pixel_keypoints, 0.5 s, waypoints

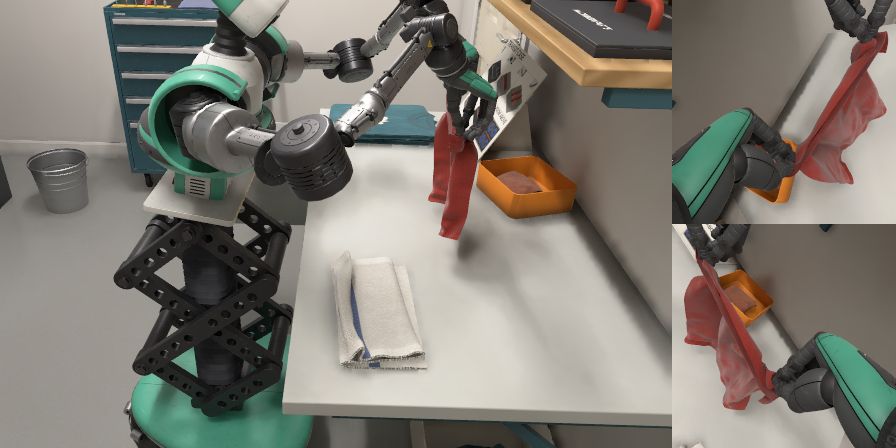R 241 -179 1121, -3 86 52, 90 -20 39, 0, tips 13 42 123, 21 49 125, 2 47 124, -13 46 122, -28 49 109. L 261 -292 1307, -2 86 51, -84 -29 47, 0, tips 13 -40 123, 22 -49 125, 5 -50 126, -13 -47 121, -28 -49 109. Base. Camera 1520, 2 -86 -51

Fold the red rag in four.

R634267500619362499630359501t508538475i497476487m502492495l500500500 L623221500612302501620304501t508461476i495525486m501513492r500500500l500500500 B427506513
